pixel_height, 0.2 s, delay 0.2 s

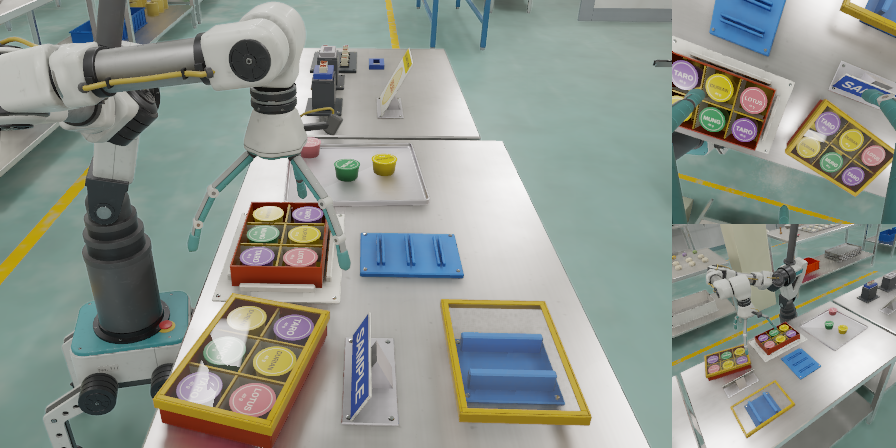R -83 481 786, -1 100 0, -21 0 -98, 175, tips 0 -124 183, 106 61 183, -107 62 182. Base. Camera 598, 0 50 87, 100 1 0

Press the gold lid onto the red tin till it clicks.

R280240117500500500499t500500500i501501499m500500500 B467389525
